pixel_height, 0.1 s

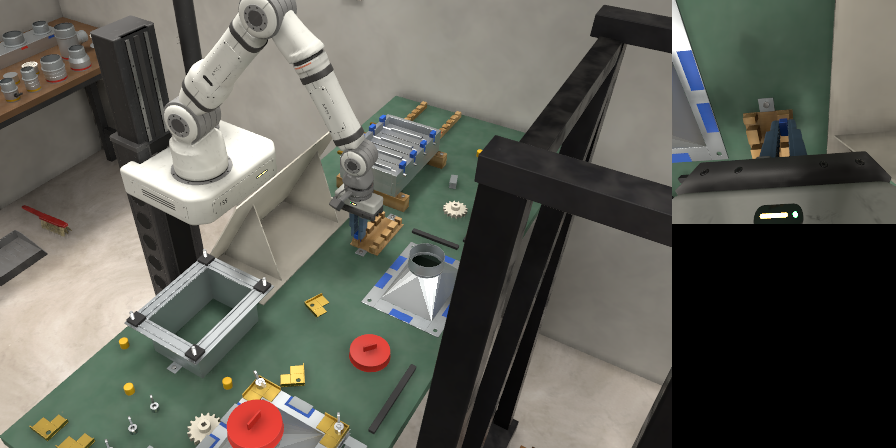R 46 1014 1181, 0 100 0, -84 0 54, 11. Base. Camera 1051, -1 64 77, 100 1 0

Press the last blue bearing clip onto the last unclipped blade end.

R357226053500500500489 B500500500
